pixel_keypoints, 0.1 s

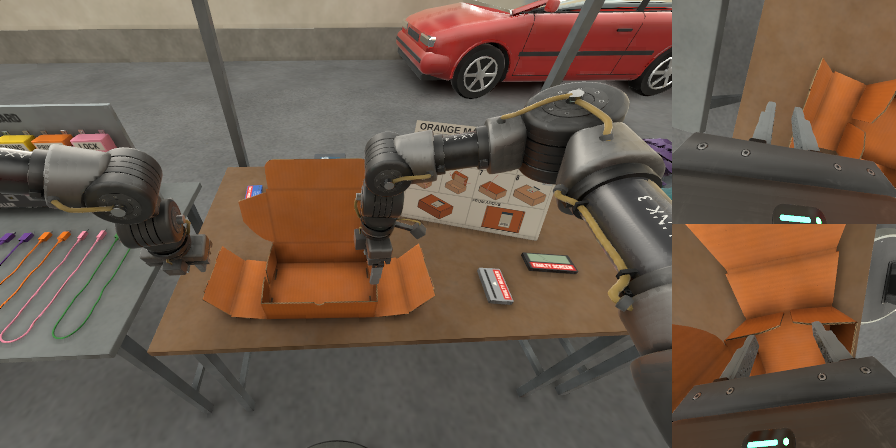R 85 97 657, 0 70 71, 9 71 -70, 76. L -320 96 616, -13 47 87, 99 -2 16, 24. Base. Camera 619, 0 -72 -70

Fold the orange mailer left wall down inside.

R539511518531538517538588509 L341547553371571545351571549 B500500500
